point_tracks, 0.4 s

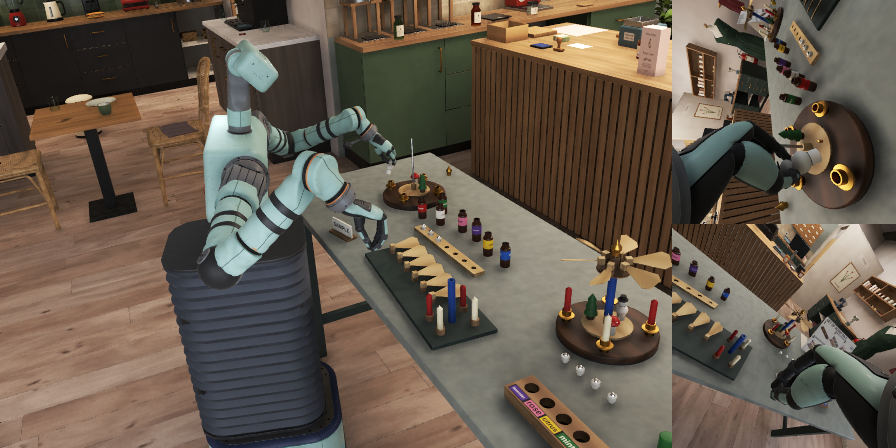R 74 42 1266, 10 88 46, 100 -9 -2, 0, tips 12 36 104, 18 44 105, 3 41 105. L 190 -216 2146, 37 63 68, -76 -22 61, 3, tips 13 -29 104, 14 -52 105, 6 -38 52. Base. Camera 928, -10 -89 -45
0: (366.5, 190.4, 1.212)
1: (365.8, 243.7, 1.267)
2: (375.5, 242.8, 1.266)
3: (0.012, 0.036, 0.104)
4: (0.018, 0.044, 0.105)
5: (0.003, 0.041, 0.105)
10: (378.6, 136.2, 2.064)
11: (386.8, 160.7, 2.153)
12: (392.2, 161.8, 2.139)
13: (0.013, -0.029, 0.104)
14: (0.014, -0.052, 0.105)
15: (0.006, -0.038, 0.052)
base: (0.000, 0.000, 0.000)

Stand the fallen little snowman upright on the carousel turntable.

0: (366.5, 190.4, 1.212)
1: (365.9, 243.8, 1.267)
2: (375.5, 242.9, 1.266)
3: (0.013, 0.040, 0.103)
4: (0.018, 0.042, 0.104)
5: (0.003, 0.040, 0.104)
10: (381.7, 150.5, 2.037)
11: (395.8, 167.1, 2.133)
12: (400.4, 168.1, 2.120)
13: (0.014, -0.039, 0.101)
14: (0.015, -0.042, 0.102)
